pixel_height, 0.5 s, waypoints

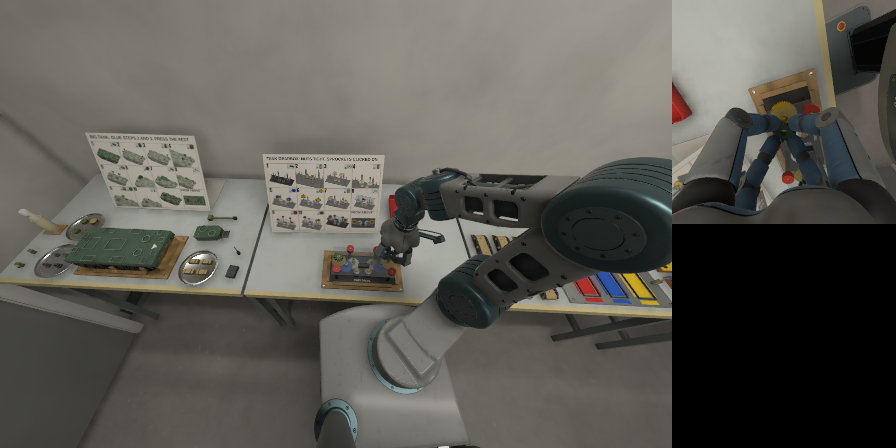R 176 629 334, 0 100 0, -91 0 -42, 22, tips 0 -21 157, 21 0 157, 0 20 156, -21 0 157. Base. Camera 755, 0 82 58, 100 0 0

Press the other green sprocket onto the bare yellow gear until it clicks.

R389254109500500500485t500506497i489499495m500489495r510499496 B500500500
